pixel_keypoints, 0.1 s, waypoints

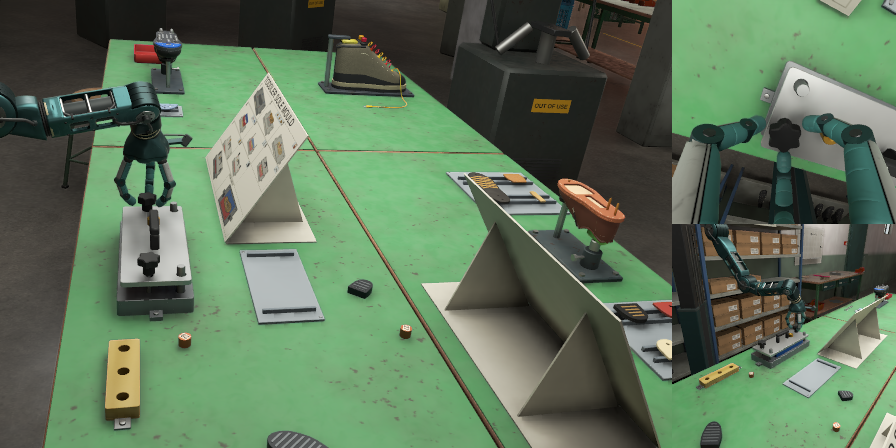R -412 -60 1474, -12 89 43, 11 44 -89, 50, tips 0 -33 152, 29 17 152, -28 16 152. Base. Camera 746, 11 -89 -44

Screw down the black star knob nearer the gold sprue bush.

R311380499306447498318468502t500500500i501501500m500500500 B500500500
